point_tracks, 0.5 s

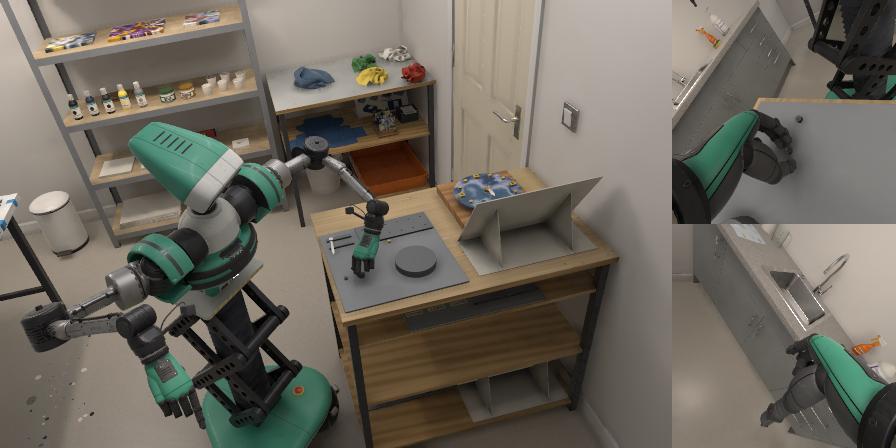R -311 392 1160, 11 80 59, 61 41 -68, 70, tips 15 -12 123, 16 102 125, 6 44 74, -10 40 66, -22 39 60. L 93 156 1843, 12 80 59, 52 -55 65, 24, tips 15 -28 125, 25 -67 125, 6 -66 125, -10 -40 65, -21 -39 58. Base. Camera 1246, -12 -80 -59
0: (173.5, 369.9, 1.090)
1: (180.6, 392.9, 1.191)
2: (198.7, 419.9, 1.130)
3: (0.015, -0.012, 0.123)
4: (0.016, 0.102, 0.125)
5: (0.006, 0.044, 0.074)
6: (-0.010, 0.040, 0.066)
7: (-0.022, 0.039, 0.060)
10: (359.2, 241.5, 1.773)
11: (365.5, 265.1, 1.857)
12: (359.3, 272.9, 1.829)
13: (0.015, -0.028, 0.125)
14: (0.025, -0.067, 0.125)
15: (0.006, -0.066, 0.125)
16: (-0.010, -0.040, 0.065)
17: (-0.021, -0.039, 0.058)
base: (0.000, 0.000, 0.000)

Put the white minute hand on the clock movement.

0: (173.5, 369.9, 1.090)
1: (180.5, 393.0, 1.191)
2: (198.6, 419.9, 1.130)
3: (0.016, -0.012, 0.123)
4: (0.015, 0.105, 0.124)
7: (-0.021, 0.039, 0.060)
10: (358.8, 238.0, 1.764)
11: (365.2, 261.9, 1.849)
12: (358.8, 269.8, 1.820)
13: (0.015, -0.026, 0.125)
14: (0.024, -0.066, 0.125)
16: (-0.010, -0.040, 0.067)
17: (-0.021, -0.039, 0.060)
